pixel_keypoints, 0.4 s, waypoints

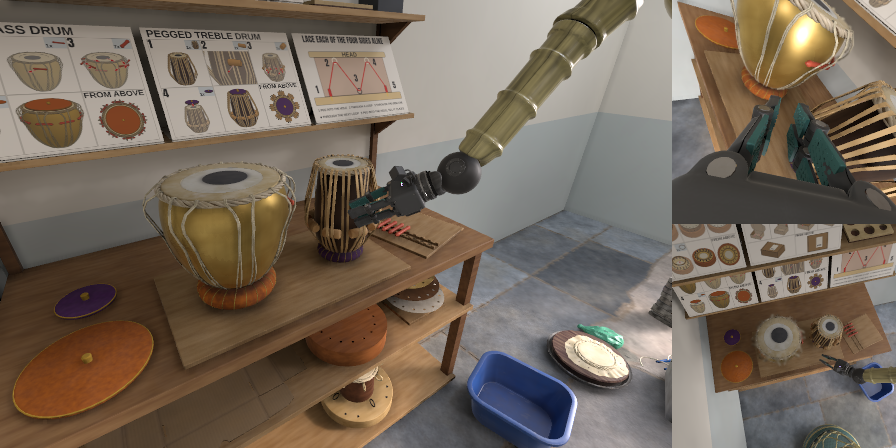R 56 -27 791, -85 34 40, 11 -64 76, 21. Base. Camera 581, 1 -89 -46

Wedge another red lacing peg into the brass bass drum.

R595453614560499636556484618 B500500500
